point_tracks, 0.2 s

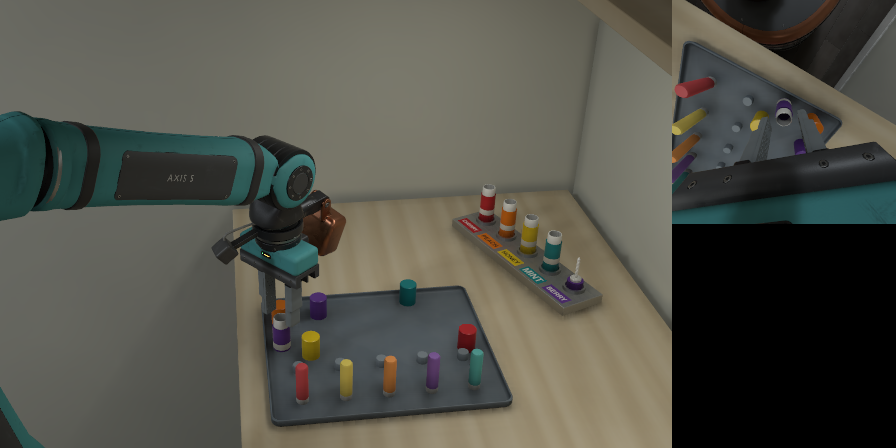R -80 125 1270, 0 86 51, -75 -34 57, 37. Camera 823, 0 -86 -51
0: (277.3, 238.7, 1.209)
1: (294.1, 317.5, 1.253)
2: (265.9, 301.8, 1.286)

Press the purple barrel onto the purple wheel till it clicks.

0: (277.2, 246.6, 1.215)
1: (294.0, 324.7, 1.259)
2: (265.9, 309.0, 1.292)
